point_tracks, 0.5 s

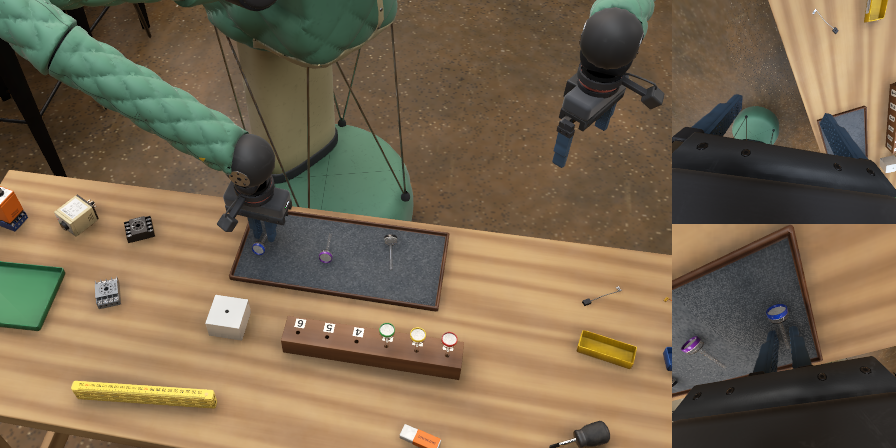R -134 16 1466, 5 59 81, -95 -22 22, 17. L 410 -140 1300, 4 63 78, -72 56 -42, 110. Camera 1165, -3 -63 -77
0: (255.0, 192.3, 1.369)
1: (273.1, 233.9, 1.462)
2: (254.6, 229.5, 1.470)
10: (596.7, 84.0, 1.207)
11: (557.2, 159.6, 1.273)
12: (602.9, 119.8, 1.327)

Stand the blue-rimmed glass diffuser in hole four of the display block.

0: (255.9, 195.0, 1.375)
1: (272.4, 235.8, 1.468)
2: (257.0, 232.2, 1.475)
10: (596.8, 83.3, 1.208)
11: (557.3, 158.9, 1.273)
12: (603.0, 119.3, 1.328)
